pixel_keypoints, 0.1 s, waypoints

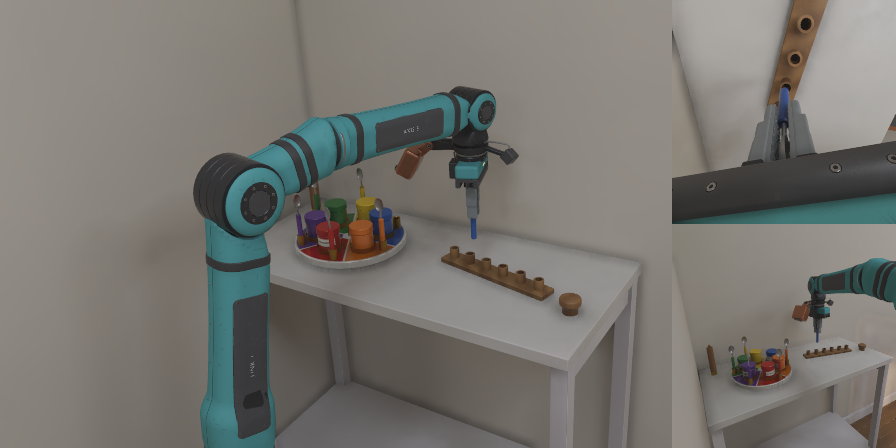R 292 -28 1632, 11 90 42, -35 43 -83, 10. Base. Camera 1690, -11 -90 -42

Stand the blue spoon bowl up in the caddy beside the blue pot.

R606388536609461533609467538 B500500500
